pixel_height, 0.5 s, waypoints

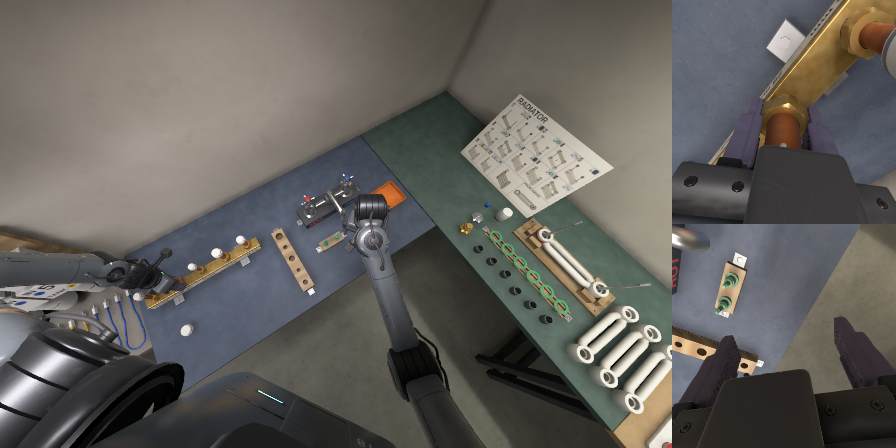R 82 714 237, 0 100 0, 93 0 -37, 94. L -582 869 105, 0 100 0, -86 0 51, 40. Base. Head 22 69. Camera 945, 0 93 36, 100 0 0

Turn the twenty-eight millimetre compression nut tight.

R360235232 L176282076500584500490 B500500500 E501500
